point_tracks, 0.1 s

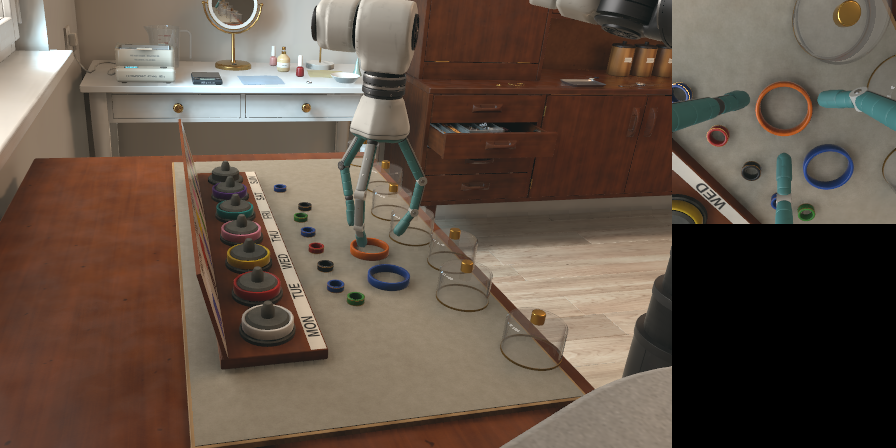R 53 7 972, -6 92 39, 63 34 -70, 70, tips 0 -42 200, 36 21 199, -36 21 200. Base. Camera 438, 6 -92 -40
0: (377.0, 151.3, 0.925)
1: (350.8, 217.5, 1.004)
2: (390.9, 238.3, 0.941)
3: (0.000, -0.042, 0.200)
4: (0.036, 0.021, 0.199)
5: (-0.036, 0.021, 0.200)
base: (0.000, 0.000, 0.000)

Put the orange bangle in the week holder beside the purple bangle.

0: (375.2, 166.2, 0.935)
1: (350.5, 231.3, 1.011)
2: (387.5, 251.3, 0.952)
3: (0.000, -0.038, 0.199)
4: (0.032, 0.019, 0.199)
5: (-0.032, 0.018, 0.199)
